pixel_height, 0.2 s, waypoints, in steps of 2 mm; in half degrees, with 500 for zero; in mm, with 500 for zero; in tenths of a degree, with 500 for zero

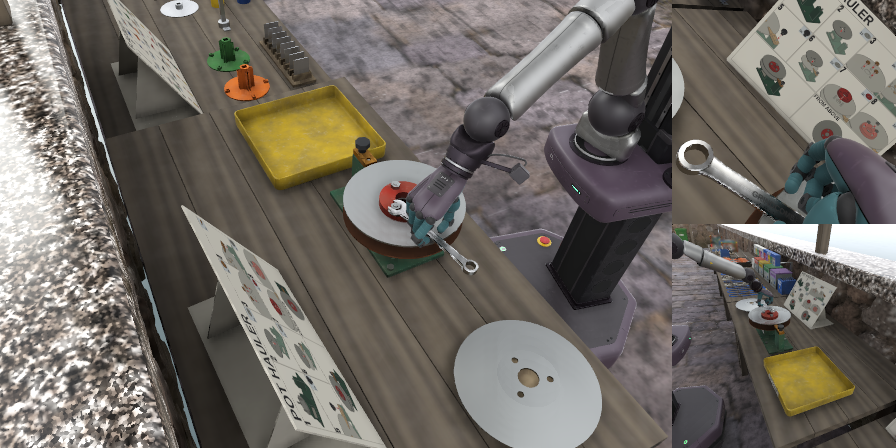R 186 762 676, 0 100 0, -76 0 -65, 15, tips 17 26 106, 18 68 108, 7 44 74, -10 40 66, -22 40 58. Base. Camera 1674, 1 73 68, 100 -1 0

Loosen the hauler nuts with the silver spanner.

R445248456498499503500t500500500i500500500m500500500r500500500l500499501 B500500500
